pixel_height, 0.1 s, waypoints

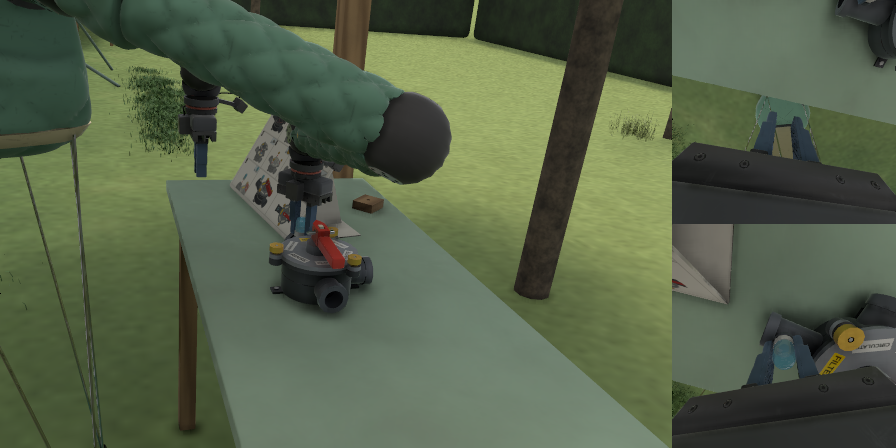R -25 517 1295, 1 100 0, 82 -1 -57, 26. L -247 412 1323, 0 100 0, 32 -1 -95, 21. Base. Camera 596, 3 36 93, 100 -9 0

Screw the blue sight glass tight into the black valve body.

R301228079500499500515 L200168184500500499500 B500500501
